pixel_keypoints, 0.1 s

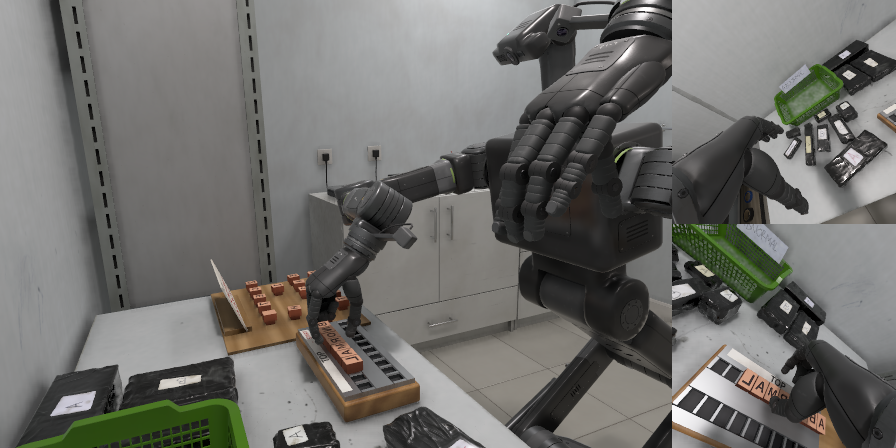R -2 179 728, 5 98 21, -93 12 -34, 23, tips 15 20 124, 15 74 125, 7 43 73, -10 40 64, -21 40 58. L 190 -10 371, 5 98 21, 92 -13 36, 96, tips 15 12 123, 21 -106 124, 4 -106 125, -13 -107 122, -28 -104 102. Base. Camera 415, -5 -98 -21

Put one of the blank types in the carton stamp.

R477547563494642561467649561t500500500i500501500m500500500r500500502l500500502 L733256501 B500500500
